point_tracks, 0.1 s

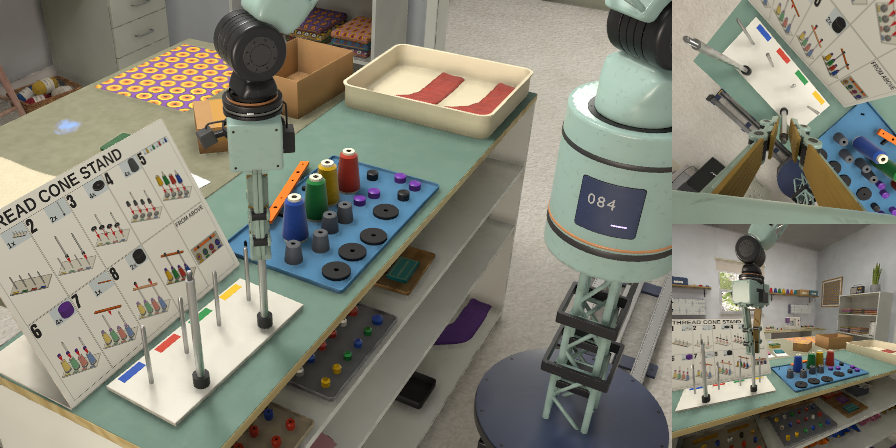R -126 29 1318, -1 84 54, -13 -54 83, 22. Base. Camera 931, 1 -84 -54
0: (255.7, 177.3, 1.254)
1: (259.7, 247.5, 1.301)
2: (258.4, 233.5, 1.336)
base: (0.000, 0.000, 0.000)

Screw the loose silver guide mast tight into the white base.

0: (255.7, 177.3, 1.254)
1: (261.1, 247.3, 1.301)
2: (257.0, 233.6, 1.335)
